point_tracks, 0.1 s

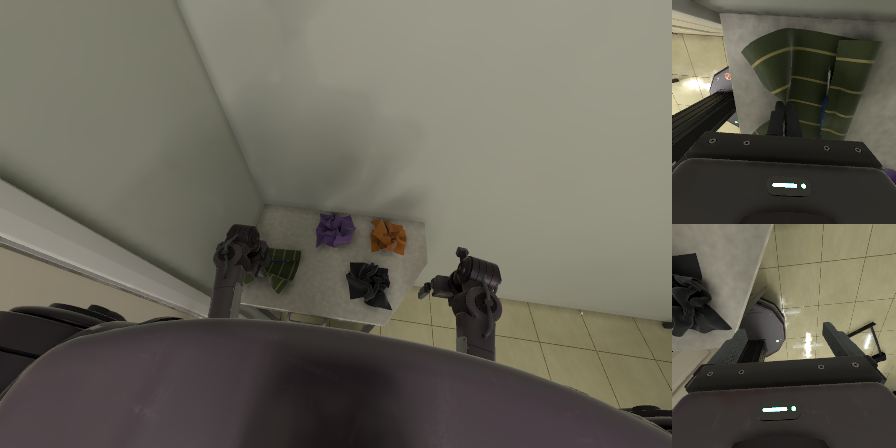R 319 225 679, 0 54 84, 99 13 -8, 110. L -258 167 779, -2 63 78, 17 -76 62, 3. Base. Head 9 57. Camera 1597, 0 -54 -84
0: (458.7, 285.0, 0.578)
1: (418.4, 294.0, 0.684)
2: (462.5, 300.6, 0.673)
10: (251.3, 252.9, 0.685)
11: (261.9, 268.2, 0.786)
12: (259.4, 274.0, 0.771)
base: (0.000, 0.000, 0.000)
head: (0.152, 0.998)

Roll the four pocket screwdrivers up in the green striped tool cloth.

0: (458.8, 285.1, 0.578)
1: (418.5, 294.0, 0.684)
2: (462.6, 300.7, 0.673)
10: (253.7, 245.2, 0.696)
11: (263.4, 263.1, 0.792)
12: (261.2, 268.0, 0.778)
